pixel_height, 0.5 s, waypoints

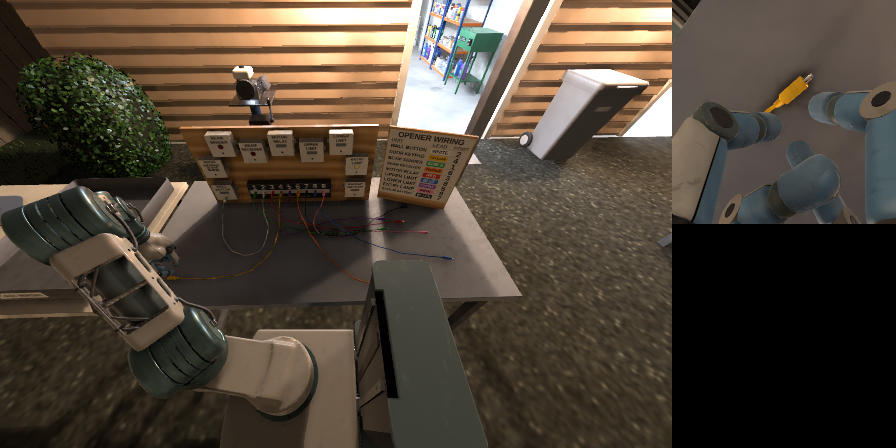R -562 671 403, 5 100 0, -3 0 100, 13, tips 0 -16 157, 39 0 157, 0 16 158, 24 0 99. Base. Head -90 48. Camera 727, 0 74 67, 100 0 0

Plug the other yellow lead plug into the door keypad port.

R172269046500502500499t500500500i505500500m500500500r500500500 B500500500 E501500
